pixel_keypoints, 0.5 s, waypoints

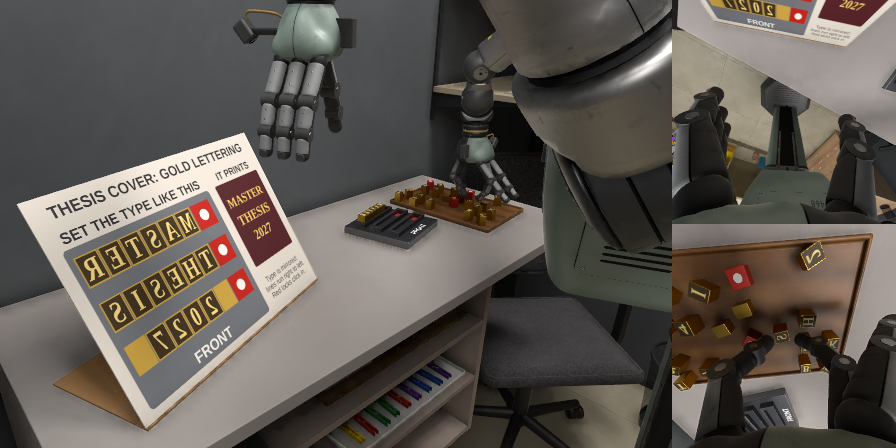R 341 -77 1266, 4 94 35, 73 21 -65, 23, tips 0 -21 145, 23 101 130, 0 20 146, -23 101 131. L -30 -114 623, -1 92 39, 38 -35 85, 126, tips 0 76 145, 23 -74 147, 0 -74 147, -23 -74 147. Base. Camera 1316, 1 -92 -39

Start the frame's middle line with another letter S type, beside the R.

R635392505627460503639463507t500499500i500501499m500500500r500502498 L474207500498346500448381500 B500500500
